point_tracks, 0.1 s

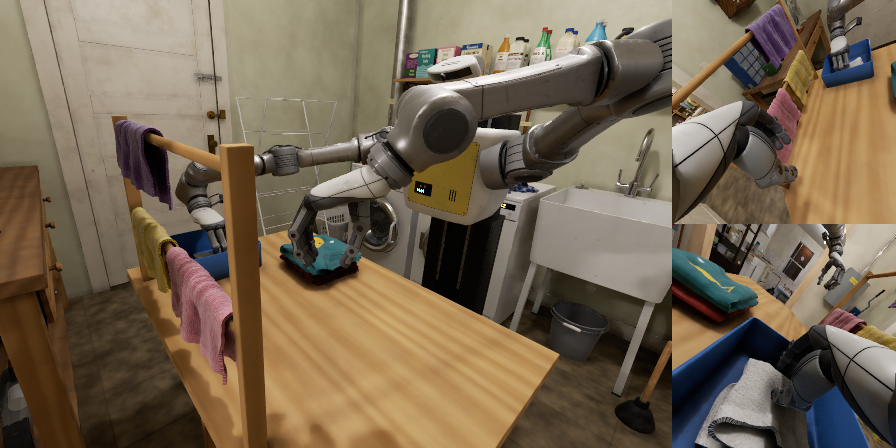R -318 91 906, 16 98 12, 64 -1 -77, 28, tips 15 28 134, 25 73 135, 7 73 135, -12 73 131. L -10 46 481, -12 93 35, 98 17 -10, 34, tips 14 -26 134, 25 -76 135, 7 -76 135, -12 -77 131. Base. Camera 1252, 4 -94 -34
0: (214.0, 213.4, 0.891)
1: (219.4, 254.6, 0.924)
2: (225.7, 255.8, 0.887)
3: (0.015, 0.028, 0.134)
4: (0.025, 0.073, 0.135)
5: (0.007, 0.073, 0.135)
6: (-0.012, 0.073, 0.131)
10: (338.4, 175.3, 0.438)
11: (345.9, 256.9, 0.478)
12: (310.7, 250.4, 0.483)
13: (0.014, -0.026, 0.134)
14: (0.025, -0.076, 0.135)
15: (0.007, -0.076, 0.135)
16: (-0.012, -0.077, 0.131)
base: (0.000, 0.000, 0.000)

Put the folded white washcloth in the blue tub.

0: (213.5, 211.9, 0.893)
1: (221.0, 253.7, 0.914)
2: (225.2, 253.7, 0.889)
3: (0.016, 0.042, 0.131)
4: (0.024, 0.069, 0.134)
5: (0.007, 0.069, 0.134)
6: (-0.012, 0.069, 0.131)
10: (338.5, 175.4, 0.438)
11: (345.9, 257.0, 0.478)
12: (310.6, 250.4, 0.483)
13: (0.015, -0.025, 0.134)
16: (-0.011, -0.076, 0.131)
